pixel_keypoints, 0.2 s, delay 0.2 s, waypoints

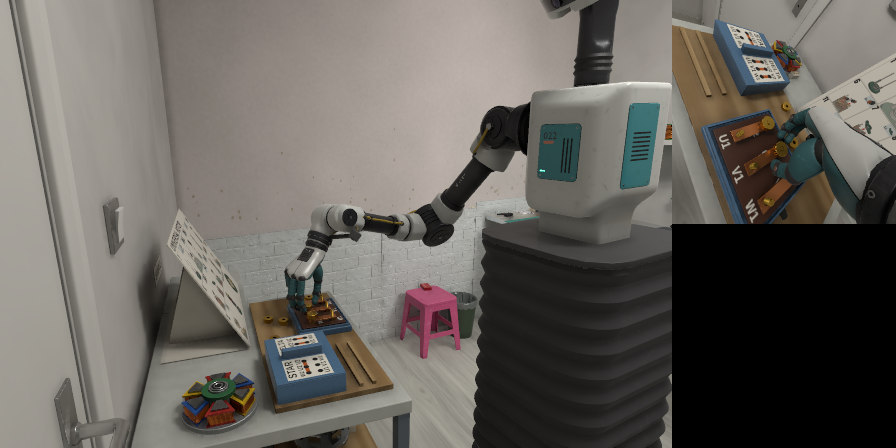R -70 198 1056, 2 97 23, -61 20 -77, 35, tips 15 22 124, 23 72 125, 6 72 125, -10 40 66, -21 40 59. Base. Camera 493, -3 -97 -23

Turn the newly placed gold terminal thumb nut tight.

R469549502469612500471622503t500509501i500492501m500492501r500500499l501500498 B500499500
